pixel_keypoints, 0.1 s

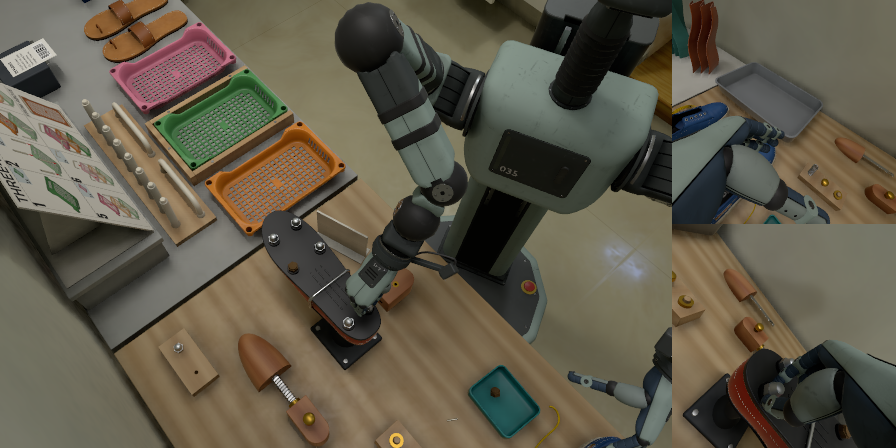R 54 140 955, -2 48 88, -74 58 -33, 6, tips 13 26 104, 14 51 106, 6 38 53, -8 36 47. L 315 245 707, -78 20 59, -13 -98 15, 81, tips 13 10 103, 18 -89 104, 3 -89 105, -11 -90 102. Base. Camera 1093, 0 -48 -88

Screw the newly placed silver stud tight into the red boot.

R536578499537612500524628499t501500500i500501500m500500500r500500500 L850786500 B500500500
